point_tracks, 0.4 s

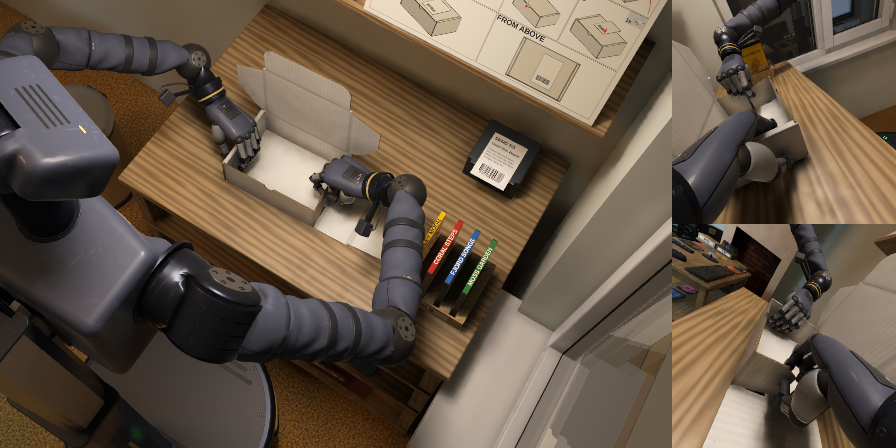R -26 -62 1575, -37 27 89, -74 -67 -10, 0, tips 17 36 106, 20 51 108, 7 45 63, -10 43 55, -22 41 51. L -217 -128 1609, -6 75 65, -84 -39 37, 8, tips 15 -42 123, 20 -70 125, 4 -59 127, -12 -61 121, -27 -67 109. Base. Camera 2228, 3 -41 -91
0: (344.5, 173.5, 1.468)
1: (326.1, 196.2, 1.576)
2: (318.9, 189.6, 1.574)
3: (0.017, 0.036, 0.106)
4: (0.020, 0.051, 0.108)
5: (0.007, 0.045, 0.063)
6: (-0.010, 0.043, 0.055)
7: (-0.022, 0.041, 0.051)
10: (229.5, 113.6, 1.530)
11: (226.1, 159.7, 1.614)
12: (236.7, 164.5, 1.604)
13: (0.015, -0.042, 0.123)
14: (0.020, -0.070, 0.125)
15: (0.004, -0.059, 0.127)
16: (-0.012, -0.061, 0.121)
17: (-0.027, -0.067, 0.109)
base: (0.000, 0.000, 0.000)

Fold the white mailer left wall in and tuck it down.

0: (324.8, 162.6, 1.478)
1: (307.9, 185.8, 1.586)
2: (300.7, 179.2, 1.584)
3: (0.019, 0.048, 0.101)
4: (0.022, 0.036, 0.095)
7: (-0.021, 0.041, 0.051)
10: (212.1, 102.5, 1.541)
11: (211.4, 150.1, 1.622)
12: (218.9, 153.3, 1.614)
13: (0.018, -0.061, 0.115)
14: (0.020, -0.071, 0.125)
15: (0.005, -0.048, 0.122)
16: (-0.012, -0.062, 0.121)
17: (-0.027, -0.066, 0.109)
